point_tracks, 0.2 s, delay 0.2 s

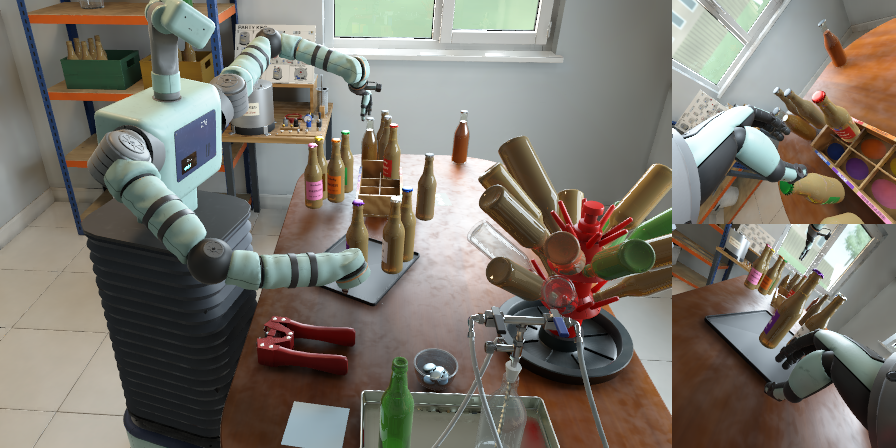R 31 147 1375, -11 69 72, 35 -65 67, 30, tips 12 18 104, 20 61 105, 5 61 106. L 100 -371 1897, 1 87 49, -26 48 -84, 46, tips 12 -10 104, 20 -68 105, 6 -69 105. Base. Camera 899, 0 -87 -49
0: (354.3, 251.2, 1.288)
1: (344.2, 290.2, 1.358)
2: (351.1, 275.5, 1.391)
3: (0.012, 0.018, 0.104)
4: (0.020, 0.061, 0.105)
5: (0.005, 0.061, 0.106)
10: (364.8, 78.7, 1.838)
11: (362.2, 117.0, 1.869)
12: (366.5, 110.9, 1.925)
13: (0.012, -0.010, 0.104)
14: (0.020, -0.068, 0.105)
15: (0.006, -0.069, 0.105)
base: (0.000, 0.000, 0.000)

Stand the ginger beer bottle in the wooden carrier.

0: (354.4, 251.3, 1.288)
1: (344.3, 290.3, 1.358)
2: (351.2, 275.5, 1.391)
4: (0.020, 0.060, 0.105)
5: (0.005, 0.060, 0.105)
10: (342.9, 89.9, 1.809)
11: (340.4, 128.6, 1.840)
12: (345.2, 122.0, 1.896)
13: (0.013, -0.009, 0.105)
14: (0.020, -0.069, 0.106)
